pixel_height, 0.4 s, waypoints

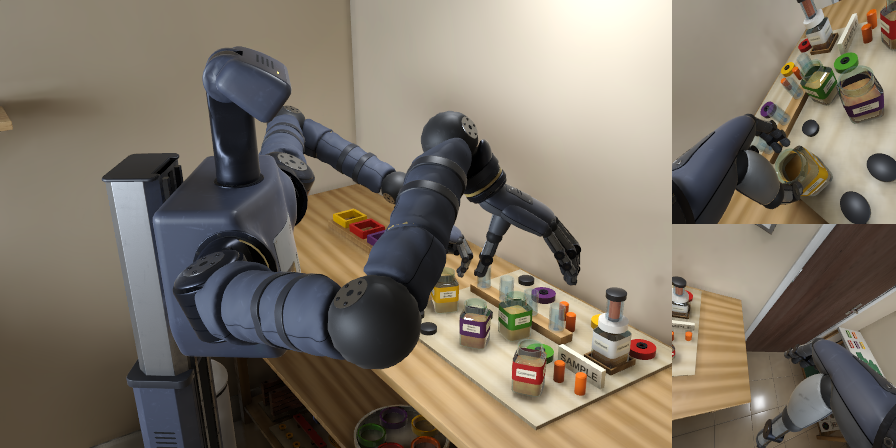R 237 468 917, 0 100 0, 99 0 -12, 96, tips 15 -12 123, 21 106 124, 4 106 125, -13 107 122, -28 104 102. L 208 751 1487, 0 100 0, -100 0 10, 49, tips 15 -15 125, 23 -79 126, 6 -78 125, -10 -40 66, -22 -39 60. Base. Camera 857, -2 39 92, 100 5 0

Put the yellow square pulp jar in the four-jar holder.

R523268390 L445272098500500500493t500501500i500509500m500508500r500501500l501500500 B500500500
